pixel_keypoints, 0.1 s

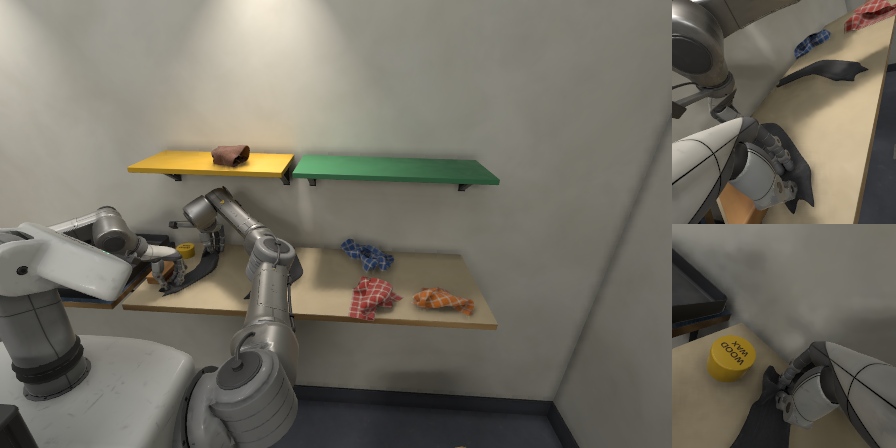R -434 97 1212, -1 89 46, -7 -46 89, 0, tips 19 51 128, 24 64 134, 6 62 133, -11 65 131. L -489 178 1030, 0 90 45, -62 35 -70, 15, tips 16 -33 135, 25 -63 136, 6 -66 135, -12 -66 132. Base. Camera 622, 2 -91 -42

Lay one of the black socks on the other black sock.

R372495498376543498378538498t501518491i498483493m500494498r500496500 L329535503335590507343584500t501495500i500506500m500505500r500506500 B500500500
